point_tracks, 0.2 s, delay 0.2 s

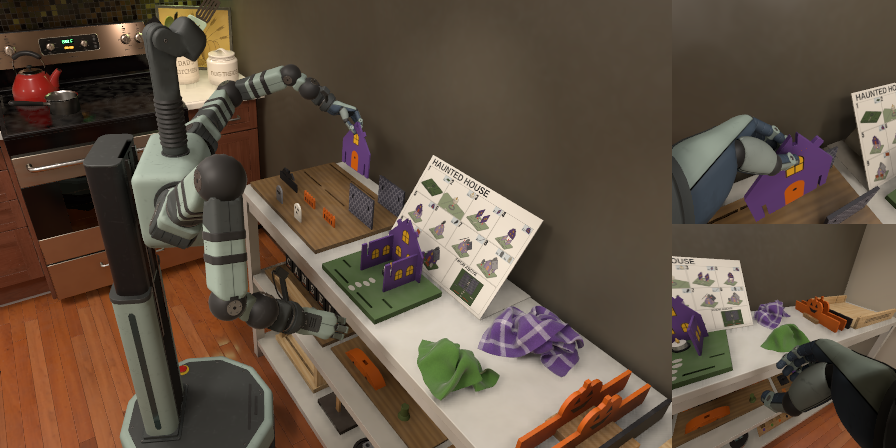R -15 213 1153, 20 24 95, 95 19 -25, 34, tips 13 16 104, 18 62 105, 4 63 105, -10 64 103. L 64 -302 1707, 35 93 -12, -85 27 -45, 1, tips 13 -35 105, 19 -49 105, 3 -48 104, -10 -55 102. Base. Camera 943, 3 -84 -54
0: (315.5, 316.7, 1.038)
1: (316.7, 317.4, 1.159)
2: (340.0, 323.2, 1.146)
3: (0.013, 0.016, 0.104)
4: (0.018, 0.062, 0.105)
5: (0.004, 0.063, 0.105)
6: (-0.010, 0.064, 0.103)
10: (341.6, 96.6, 1.721)
11: (351.9, 130.5, 1.702)
12: (357.4, 129.2, 1.711)
13: (0.013, -0.035, 0.105)
14: (0.019, -0.049, 0.105)
15: (0.003, -0.048, 0.104)
16: (-0.010, -0.055, 0.102)
base: (0.000, 0.000, 0.000)

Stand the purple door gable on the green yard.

0: (315.8, 316.9, 1.038)
1: (317.0, 317.6, 1.159)
2: (340.2, 323.5, 1.146)
3: (0.012, 0.017, 0.104)
10: (348.2, 106.3, 1.616)
11: (359.3, 142.5, 1.597)
12: (364.8, 141.3, 1.606)
13: (0.013, -0.048, 0.100)
14: (0.018, -0.042, 0.103)
15: (0.003, -0.042, 0.102)
16: (-0.010, -0.056, 0.102)
